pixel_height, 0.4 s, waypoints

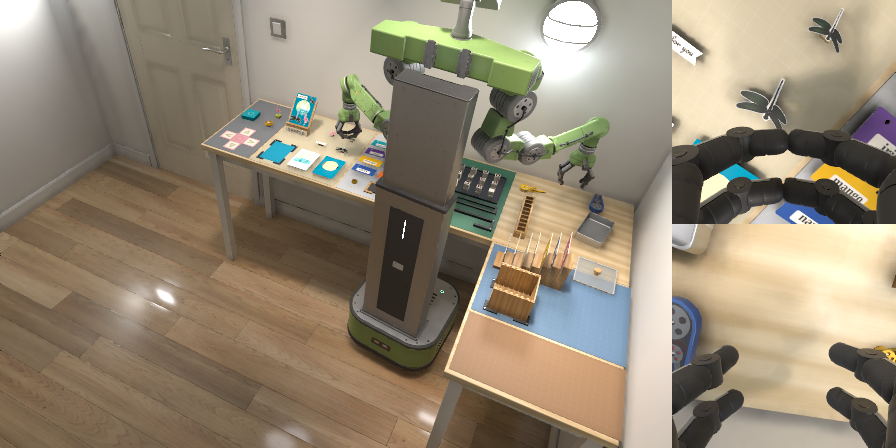R 1000 1201 1599, -1 100 0, -97 -1 24, 64, tips 18 -40 147, 18 40 146, -18 40 146, -18 -39 147. L 89 1211 1903, 0 100 0, 98 0 18, 0, tips 18 8 130, 18 -4 130, -18 -7 130, -18 6 130. Base. Camera 1301, 2 68 74, 100 -3 0

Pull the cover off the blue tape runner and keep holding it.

R600193070499522499501t500500500i500500500m500500500r500500500 L347136091500500500501t500498499i500503498m500503499r500497499 B500500500
